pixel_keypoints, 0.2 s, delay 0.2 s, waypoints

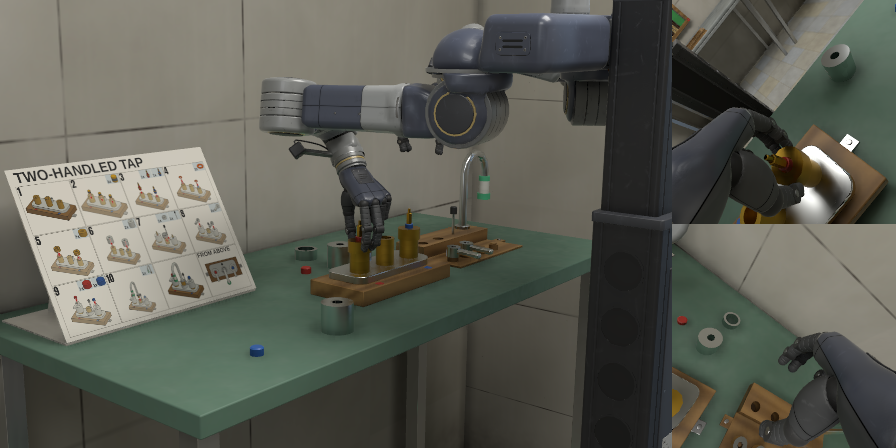R 179 -161 1914, 0 98 20, -76 -13 64, 68, tips 15 5 124, 24 88 126, 6 88 126, -10 40 66, -21 39 60. L 46 32 1723, 1 98 21, -50 -17 85, 38, tips 16 -20 124, 23 -73 125, 7 -72 125, -10 -43 56, -22 -42 51. Base. Camera 487, 0 -98 -20

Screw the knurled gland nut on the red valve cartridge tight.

R585297500603386499566381501t500500500i500500500m500500500r500499499l500500500 L524430500515519501533529499t500503500i500497500m500497500r500501500l501501501
